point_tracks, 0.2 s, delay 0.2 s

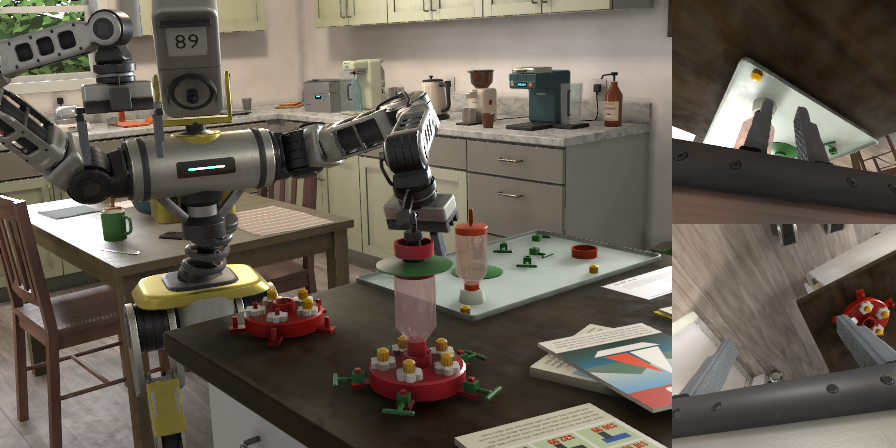R -361 -119 1422, 5 97 22, 93 -13 34, 110. L 164 62 1424, 25 85 46, -84 -5 55, 25. Base. Camera 486, -5 -97 -22
0: (115.2, 81.8, 1.396)
1: (83.4, 156.8, 1.400)
2: (161.1, 149.4, 1.445)
10: (416.7, 198.8, 1.369)
11: (419.8, 258.7, 1.436)
12: (443.3, 260.5, 1.412)
base: (0.000, 0.000, 0.000)

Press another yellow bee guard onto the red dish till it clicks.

10: (445.2, 202.4, 1.364)
11: (453.0, 259.5, 1.435)
12: (474.3, 263.5, 1.404)
